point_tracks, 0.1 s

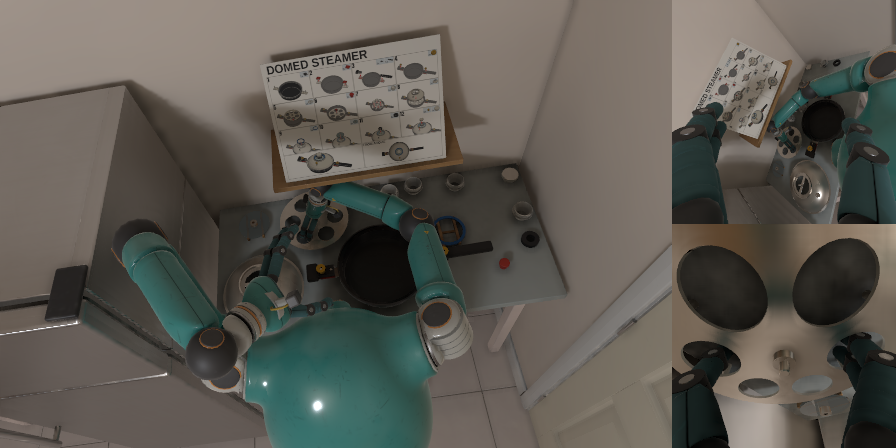R -71 -10 1559, -12 45 89, -40 80 -46, 111, tips 0 -65 145, 12 63 146, -12 64 146. L -51 79 837, 53 -44 73, 45 87 21, 126, tips 0 75 145, 12 -74 147, -12 -74 147. Base. Camera 2178, -12 -52 -85
0: (316.4, 202.2, 1.452)
1: (321.6, 204.4, 1.589)
2: (304.8, 236.1, 1.529)
3: (0.000, -0.065, 0.145)
4: (0.012, 0.063, 0.146)
5: (-0.012, 0.064, 0.146)
10: (262.6, 306.3, 0.750)
11: (324.6, 302.2, 0.852)
12: (286.7, 231.7, 0.822)
13: (0.000, 0.075, 0.145)
14: (0.012, -0.074, 0.147)
15: (-0.012, -0.074, 0.147)
base: (0.000, 0.000, 0.000)

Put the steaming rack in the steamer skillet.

0: (316.4, 202.1, 1.452)
1: (320.9, 205.8, 1.586)
2: (305.7, 234.5, 1.532)
3: (0.000, -0.058, 0.145)
4: (0.012, 0.058, 0.146)
5: (-0.012, 0.059, 0.146)
10: (262.7, 306.2, 0.750)
11: (324.7, 302.2, 0.852)
12: (286.7, 231.6, 0.822)
